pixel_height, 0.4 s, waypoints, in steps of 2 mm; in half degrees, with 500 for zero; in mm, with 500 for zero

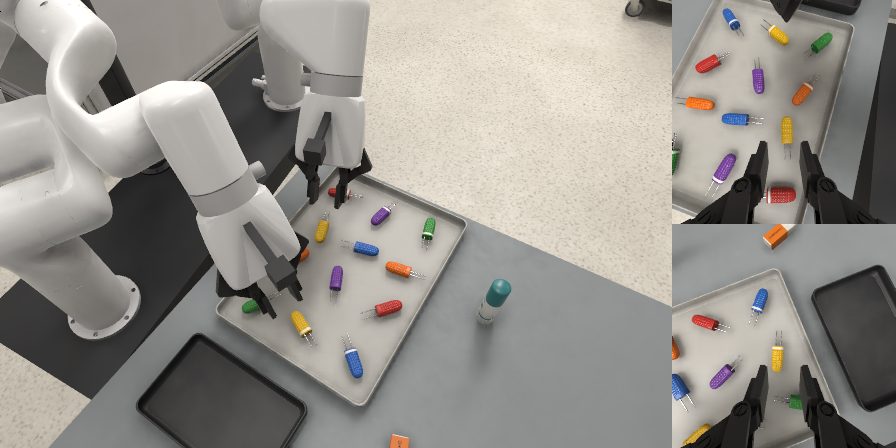R -97 528 271, 29 89 -37, -81 2 -58, 34. L -33 536 455, -12 85 -51, -97 1 25, 34. Camera 1465, -3 81 59, 100 3 0

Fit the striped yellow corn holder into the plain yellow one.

R284287463492507498500 L323193463499497502500
